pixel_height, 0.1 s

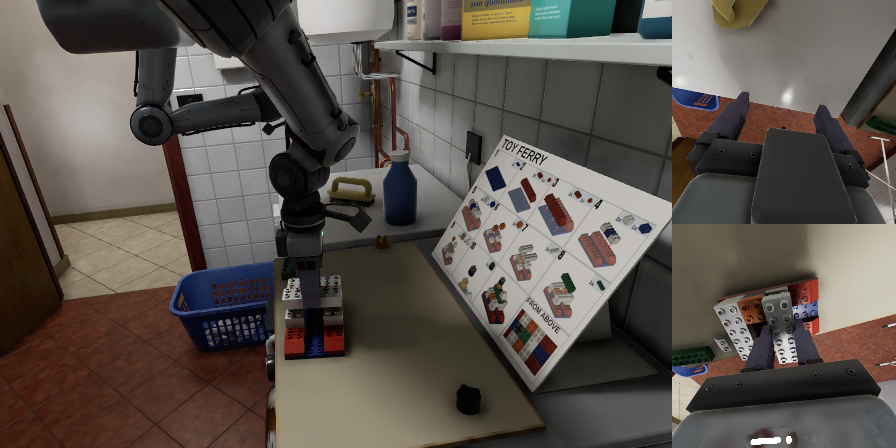R -67 382 591, -1 100 0, 1 0 -100, 30. L -110 337 1136, 0 100 0, 17 0 -98, 94. Base. Camera 474, -3 40 91, 100 7 0

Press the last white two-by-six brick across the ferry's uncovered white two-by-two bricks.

R312296083500500500470 L304171137 B500500500
